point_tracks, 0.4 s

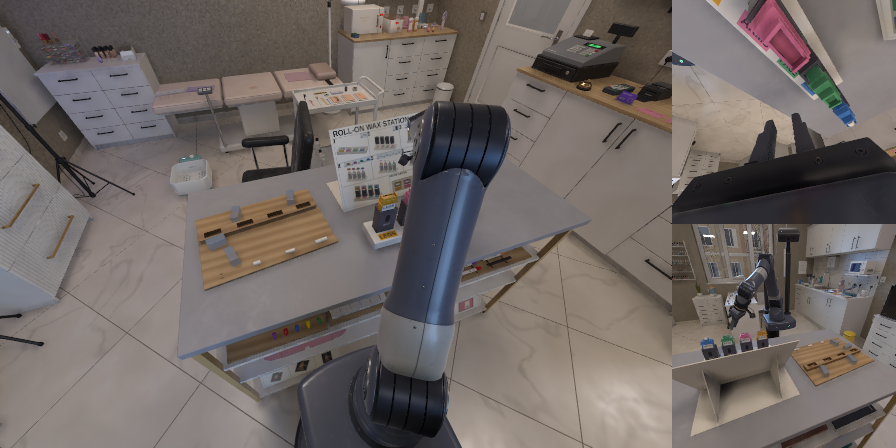R 325 -98 753, 49 63 61, 14 -74 65, 25. Base. Head -18 48. Camera 1575, 0 -67 -74
0: (434.3, 158.6, 0.681)
1: (445.7, 195.2, 0.739)
2: (443.5, 185.3, 0.768)
base: (0.000, 0.000, 0.000)
head: (-0.322, 0.831)

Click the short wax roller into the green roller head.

0: (400.3, 173.5, 0.670)
1: (406.4, 214.7, 0.721)
2: (412.3, 205.5, 0.746)
